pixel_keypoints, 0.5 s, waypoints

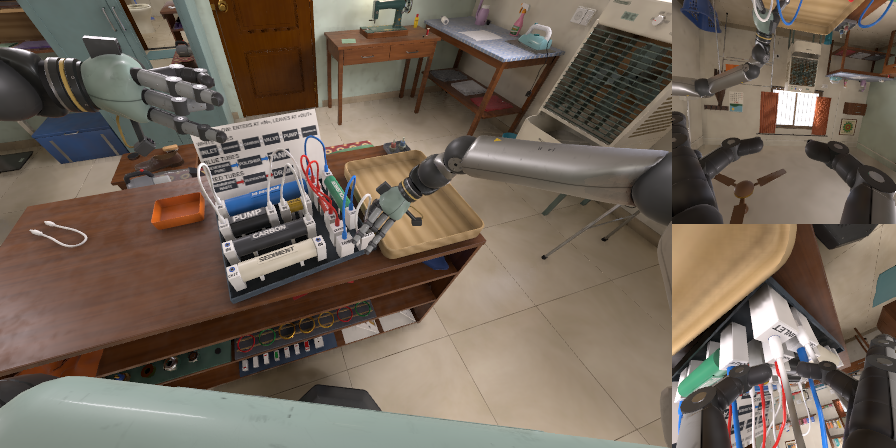R 79 -1 701, -64 51 57, -20 61 -77, 24, tips 0 -22 129, 23 97 134, 0 20 131, -23 99 132. L -181 -203 374, 90 -19 39, -40 -70 59, 42, tips 0 31 129, 23 -102 129, 0 -29 131, -23 -98 133. Base. Head 6 50. Camera 1474, 0 -63 -77

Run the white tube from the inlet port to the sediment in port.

R571461480537491481536502490t500499500i500505495m500501500r500503497 L281295500t500500500i500500500m500500500r500497497 B500500500
